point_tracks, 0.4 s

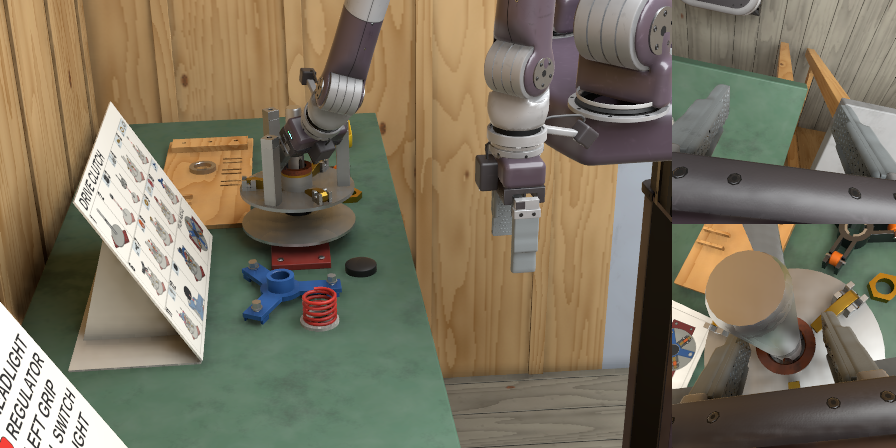R -70 -111 1931, -34 42 84, 85 -26 47, 66. L 217 24 1374, 3 91 42, 9 42 -91, 94. Base. Camera 856, -3 -91 -42
0: (317.3, 124.0, 1.830)
1: (272.9, 164.2, 1.911)
2: (316.0, 152.7, 1.951)
10: (515.2, 150.9, 1.324)
11: (523.1, 263.1, 1.323)
12: (501.5, 223.0, 1.426)
base: (0.000, 0.000, 0.000)

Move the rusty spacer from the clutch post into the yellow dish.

0: (317.3, 124.0, 1.830)
1: (278.7, 162.7, 1.916)
2: (310.3, 154.3, 1.945)
10: (515.4, 150.9, 1.324)
11: (523.2, 263.0, 1.323)
12: (501.6, 222.9, 1.426)
